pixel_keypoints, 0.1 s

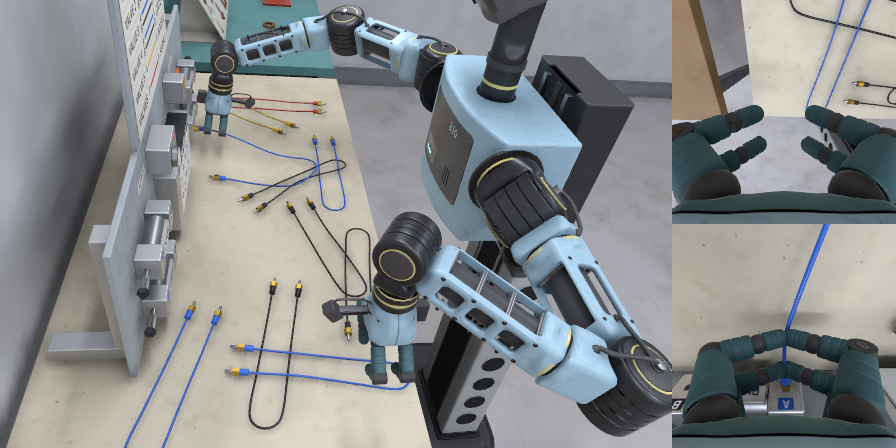R -326 -238 1465, -25 75 62, 11 66 -75, 0, tips 19 -4 110, 19 7 110, -19 5 108, -19 -4 108. L 61 195 788, -11 75 65, -13 -66 74, 36, tips 19 26 111, 19 -26 110, -19 -26 110, -19 26 110. Base. Camera 842, 11 -75 -65

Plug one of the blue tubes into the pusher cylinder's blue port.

R384307500379364500379370500t500515484i500478476m500480478r500520478 L554618500536675502544727498t500500499i500499500m500499500r500501500 B500500500
